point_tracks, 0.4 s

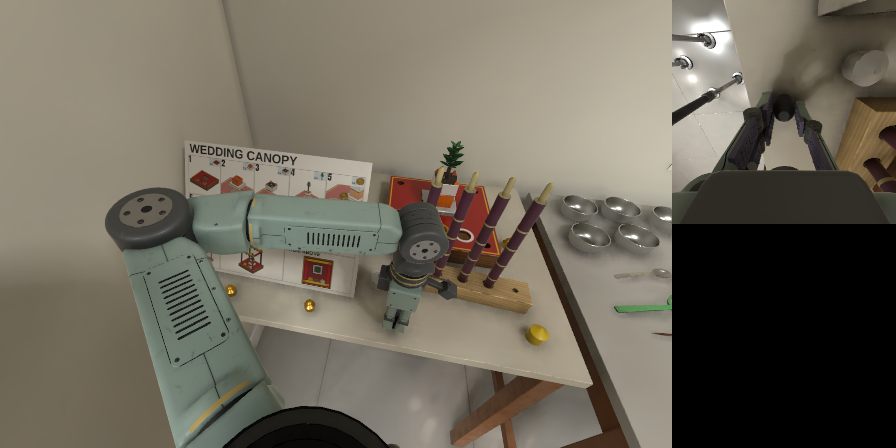R 123 189 602, -1 72 70, 28 -67 69, 26. Base. Head -14 44. Camera 1345, 0 -72 -70
0: (404.6, 280.9, 0.518)
1: (393.0, 324.9, 0.586)
2: (396.1, 305.0, 0.618)
base: (0.000, 0.000, 0.000)
head: (-0.249, 0.772)

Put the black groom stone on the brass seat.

0: (406.7, 271.3, 0.501)
1: (394.8, 316.1, 0.571)
2: (397.5, 299.2, 0.598)
